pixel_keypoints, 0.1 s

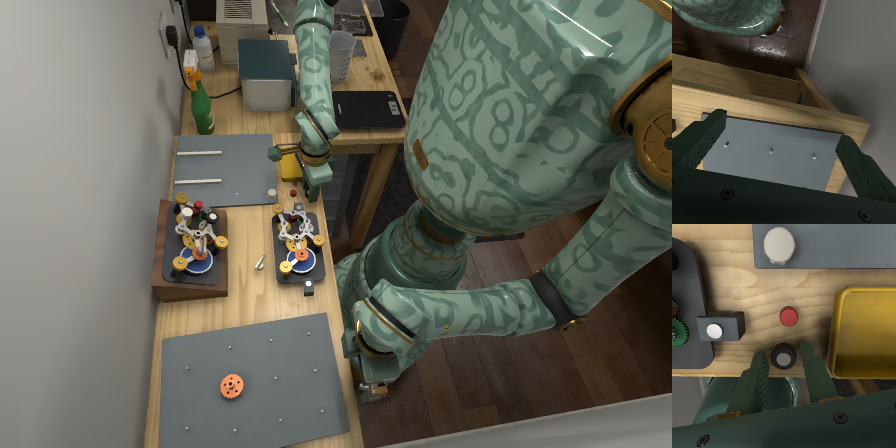R -63 -79 897, -13 55 83, -38 -80 47, 33. L 44 225 626, -12 54 83, 14 84 -53, 110. Base. Camera 731, 12 -54 -84

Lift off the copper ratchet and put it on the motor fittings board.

R477396493477462491470434497 L540666500
